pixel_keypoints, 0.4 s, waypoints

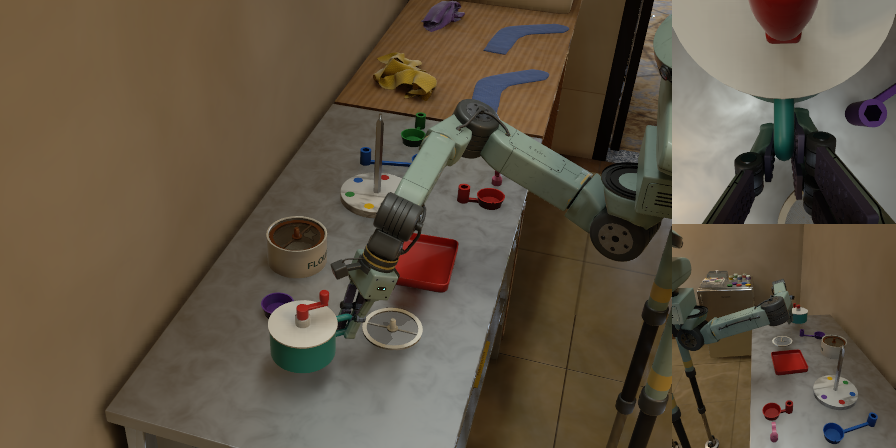R 25 191 1593, -34 83 44, -35 -55 76, 11. Base. Camera 1965, 1 -82 -58

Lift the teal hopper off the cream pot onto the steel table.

R536600509514681511511671506 B500500500
